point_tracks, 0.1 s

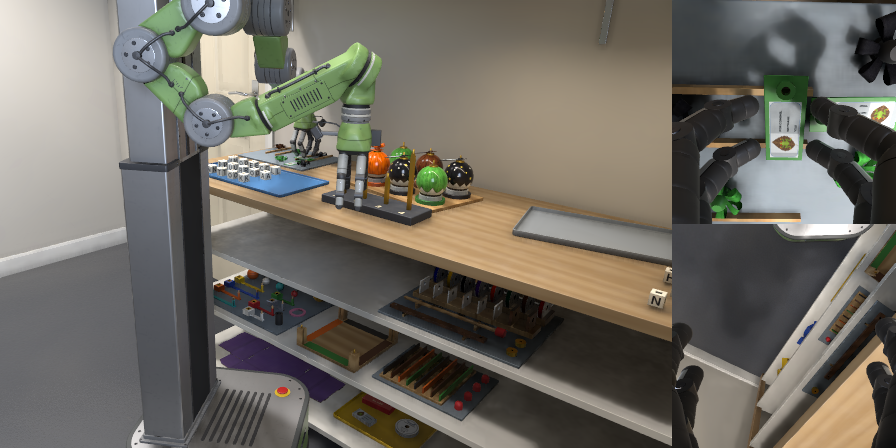R 34 -64 1157, -4 94 33, 12 -32 94, 126, tips 18 -74 147, 18 74 147, -18 74 147, -18 -74 147. L -116 -270 2099, -5 94 33, -63 23 -75, 36, tips 18 26 147, 18 -26 147, -18 -26 146, -18 26 147. Base. Camera 478, 4 -94 -33
0: (354.0, 134.8, 1.118)
1: (347.8, 202.2, 1.088)
2: (354.1, 183.3, 1.226)
3: (0.018, -0.074, 0.147)
4: (0.018, 0.074, 0.147)
5: (-0.018, 0.074, 0.147)
6: (-0.018, -0.074, 0.147)
10: (305.3, 119.8, 2.060)
11: (299.4, 152.6, 2.079)
12: (309.3, 150.6, 2.120)
13: (0.018, 0.026, 0.147)
14: (0.018, -0.026, 0.147)
15: (-0.018, -0.026, 0.146)
16: (-0.018, 0.026, 0.147)
base: (0.000, 0.000, 0.000)

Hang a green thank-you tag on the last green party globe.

0: (354.1, 134.9, 1.117)
1: (347.8, 202.3, 1.088)
2: (354.1, 183.3, 1.225)
10: (305.1, 122.5, 2.063)
11: (300.6, 155.0, 2.087)
12: (307.9, 153.5, 2.118)
13: (0.018, 0.017, 0.147)
14: (0.018, -0.017, 0.147)
15: (-0.018, -0.018, 0.146)
16: (-0.018, 0.018, 0.147)
